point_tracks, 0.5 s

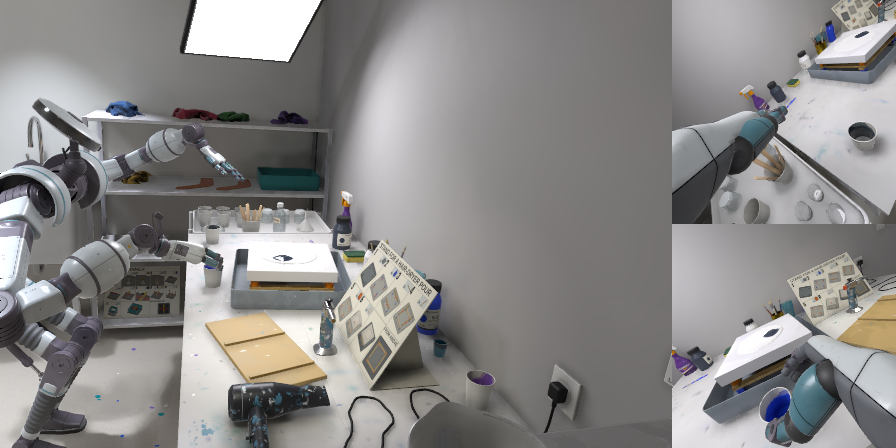R -450 128 1825, 23 36 90, 94 16 -31, 77, tips 22 9 153, 30 106 154, 6 107 155. L -570 -198 2474, -7 96 27, -98 -11 14, 35, tips 73 -128 92, 38 -177 119, 6 -190 126. Base. Camera 1560, 8 -96 -27
0: (188.9, 248.9, 1.717)
1: (193.8, 257.3, 1.840)
2: (217.8, 262.4, 1.810)
3: (0.022, 0.009, 0.153)
4: (0.030, 0.106, 0.154)
5: (0.006, 0.107, 0.155)
10: (214.2, 155.6, 2.441)
11: (208.5, 180.3, 2.478)
12: (219.6, 181.5, 2.470)
13: (0.073, -0.128, 0.092)
14: (0.038, -0.177, 0.119)
15: (0.006, -0.190, 0.126)
base: (0.000, 0.000, 0.000)

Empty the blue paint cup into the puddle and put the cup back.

0: (194.2, 258.0, 1.755)
1: (198.7, 265.9, 1.878)
2: (222.3, 270.9, 1.847)
3: (0.022, 0.010, 0.153)
10: (214.3, 155.6, 2.441)
11: (208.6, 180.4, 2.478)
12: (219.7, 181.5, 2.470)
13: (0.072, -0.128, 0.092)
14: (0.038, -0.178, 0.119)
